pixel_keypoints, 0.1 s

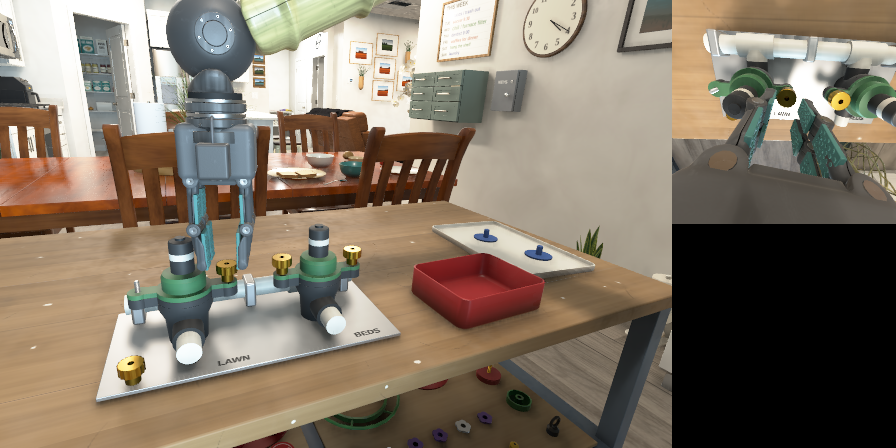R -136 29 458, -4 95 31, 99 -1 15, 31. Camera 1105, 4 -95 -31

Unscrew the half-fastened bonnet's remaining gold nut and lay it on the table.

R384402509
